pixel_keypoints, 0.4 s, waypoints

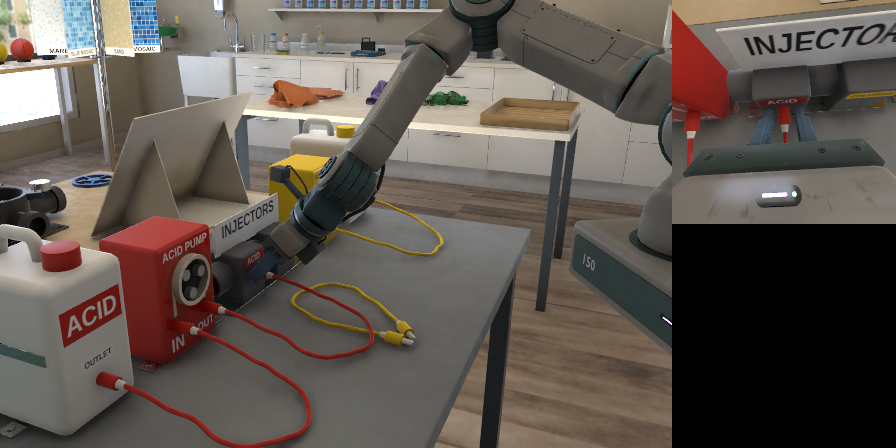R -120 75 1038, -61 61 50, 41 -30 86, 30. Base. Camera 472, 0 -94 -33

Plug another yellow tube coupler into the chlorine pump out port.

R494478481441560471452543475 B500500500
